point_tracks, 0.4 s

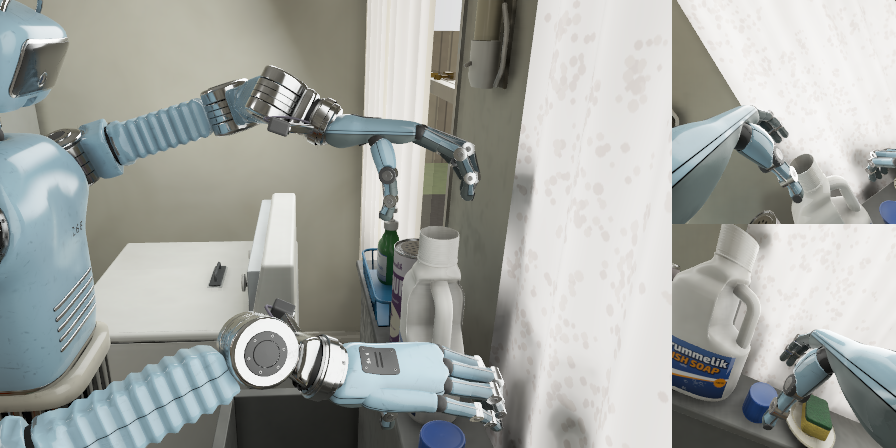R 116 218 627, 21 78 59, 97 -22 -6, 98, tips 16 32 129, 25 146 128, 6 146 128, -11 147 122, -28 149 106. L 118 -33 701, 27 96 11, -95 24 18, 92, tips 16 -34 127, 25 -144 128, 6 -143 127, -11 -145 122, -28 -147 106. Camera 518, 1 -94 -35
0: (421.3, 342.3, 0.555)
1: (384.5, 417.3, 0.630)
2: (482.3, 397.4, 0.623)
3: (0.016, 0.032, 0.129)
4: (0.025, 0.146, 0.128)
5: (0.006, 0.146, 0.128)
6: (-0.011, 0.147, 0.122)
7: (-0.028, 0.149, 0.106)
10: (401.2, 109.6, 0.687)
11: (383.0, 209.1, 0.711)
12: (466.5, 187.6, 0.691)
13: (0.016, -0.034, 0.127)
14: (0.025, -0.144, 0.128)
15: (0.006, -0.143, 0.127)
16: (-0.011, -0.145, 0.122)
17: (-0.028, -0.147, 0.106)

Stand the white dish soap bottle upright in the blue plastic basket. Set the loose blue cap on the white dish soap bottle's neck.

0: (423.3, 344.9, 0.557)
1: (387.0, 419.6, 0.632)
2: (484.6, 399.7, 0.624)
10: (402.1, 112.3, 0.689)
11: (384.2, 211.5, 0.712)
12: (467.6, 189.8, 0.692)
16: (-0.011, -0.144, 0.122)
